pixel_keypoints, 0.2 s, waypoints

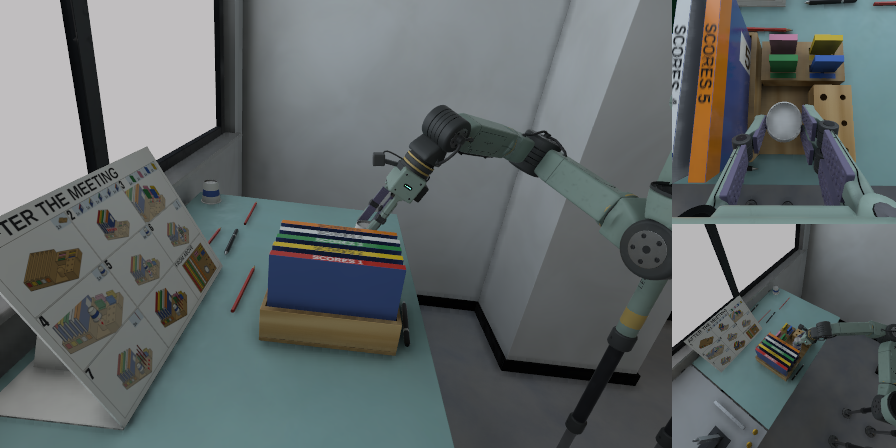R 73 2 838, -56 75 36, 4 -41 91, 41. Base. Camera 1269, 10 -91 -41

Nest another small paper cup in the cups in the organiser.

R566446510533519513531503506 B500500500
